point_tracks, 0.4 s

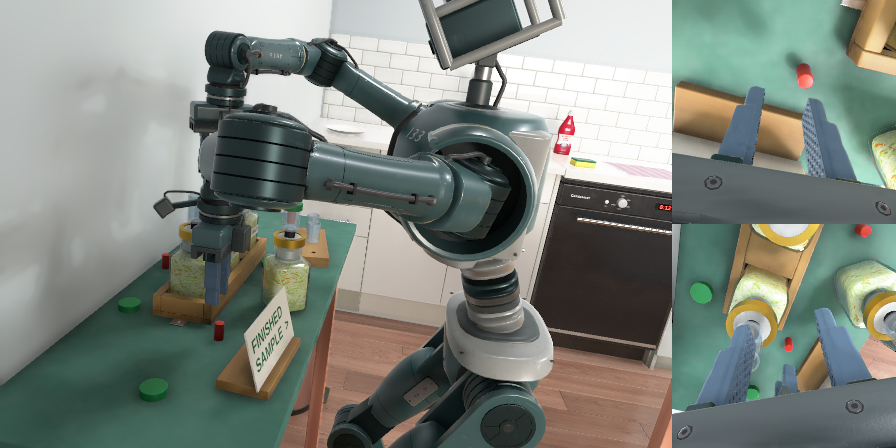R -205 -92 980, -12 94 31, 91 -2 42, 46. L -187 106 861, -11 94 31, 14 -29 95, 30. Base. Camera 485, 11 -94 -31
0: (224.2, 103.6, 0.942)
1: (201.8, 171.1, 0.966)
2: (238.5, 171.7, 0.993)
10: (219.5, 218.2, 0.824)
11: (221.3, 284.2, 0.885)
12: (210.2, 297.2, 0.838)
base: (0.000, 0.000, 0.000)

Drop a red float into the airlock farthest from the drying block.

0: (259.0, 114.2, 1.034)
1: (240.0, 177.0, 1.049)
2: (268.5, 174.8, 1.092)
10: (222.9, 234.0, 0.854)
11: (224.4, 296.6, 0.915)
12: (213.8, 309.9, 0.867)
